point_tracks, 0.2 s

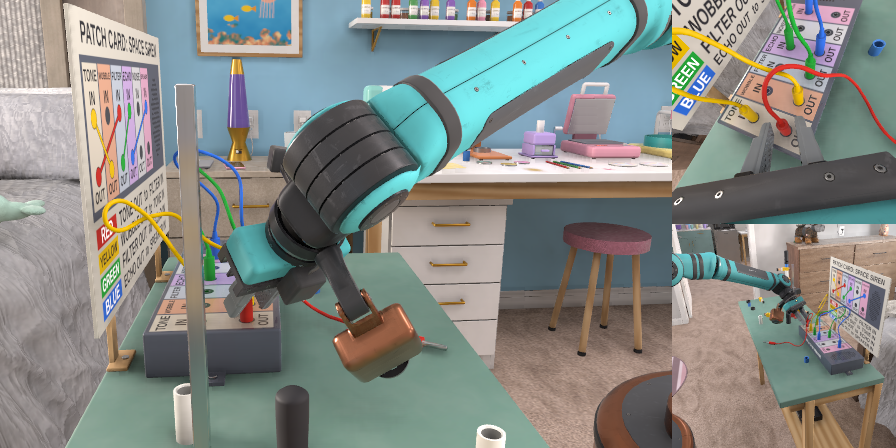R -91 80 616, -46 56 69, 77 -15 62, 27. Camera 300, 1 -97 -24
0: (295.7, 237.4, 0.533)
1: (229.2, 304.1, 0.601)
2: (267.8, 293.8, 0.631)

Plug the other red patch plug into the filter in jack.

0: (311.3, 212.5, 0.514)
1: (241.7, 287.7, 0.580)
2: (280.7, 277.9, 0.610)
